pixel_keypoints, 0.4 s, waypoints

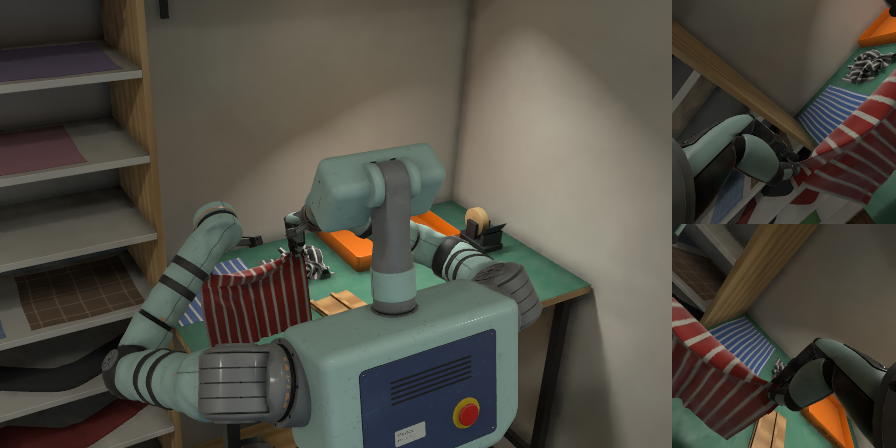R -90 54 1615, -12 81 57, -47 -55 69, 0, tips 13 25 104, 16 36 103, 3 36 103. L -264 93 1527, -11 81 57, 47 55 -69, 0, tips 13 -26 104, 18 -37 104, 4 -37 104. Base. Camera 1013, 2 -90 -44

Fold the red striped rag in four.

R473483471470559473466550473t501514496i500493497m501499499 L378515470379595469375582472t501485496i498508496m500502499 B500500500
